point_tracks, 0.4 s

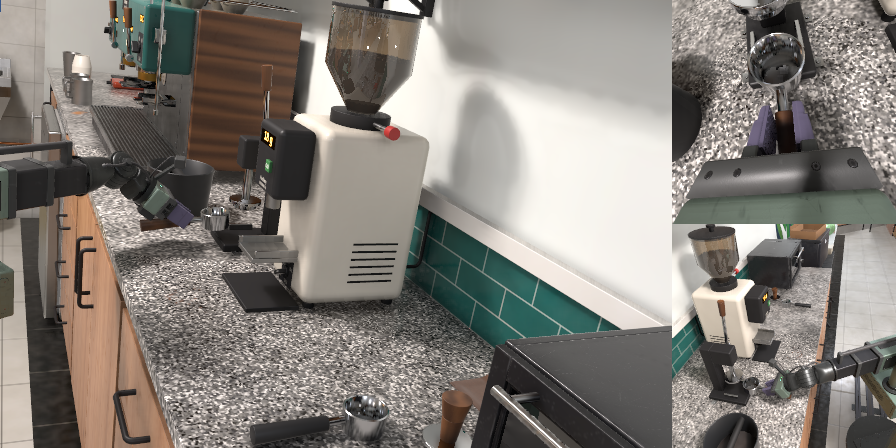R -349 -16 1582, 66 55 51, 39 34 -86, 23. Base. Camera 583, 15 -94 -30
0: (140.0, 186.0, 1.520)
1: (180.4, 213.0, 1.600)
2: (184.1, 219.3, 1.564)
base: (0.000, 0.000, 0.000)

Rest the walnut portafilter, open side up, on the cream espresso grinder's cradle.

0: (128.8, 187.0, 1.493)
1: (173.9, 216.9, 1.551)
2: (174.3, 219.8, 1.533)
